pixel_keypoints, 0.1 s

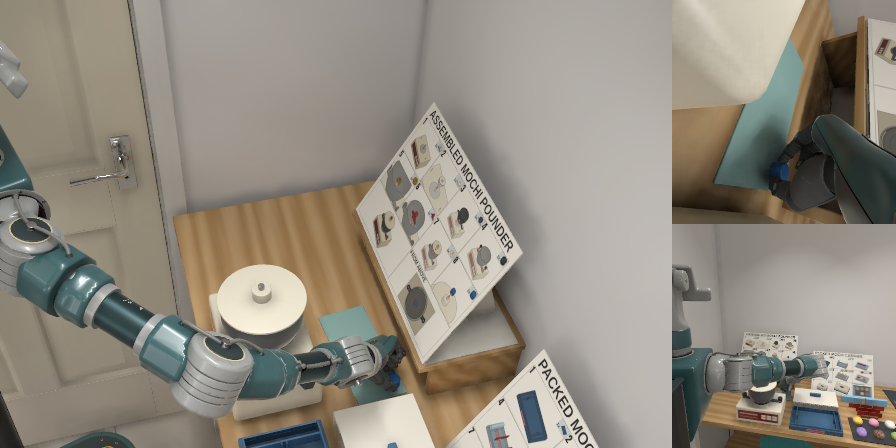R 107 300 1714, 51 65 56, -1 -64 77, 7, tips 15 31 124, 15 62 125, 7 44 70, -10 40 62, -21 40 56. Base. Camera 1449, 3 -70 -71

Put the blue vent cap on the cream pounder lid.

R523676500554736502553724498t502515495i503484494m500500497r500500497l500500498 B500500500
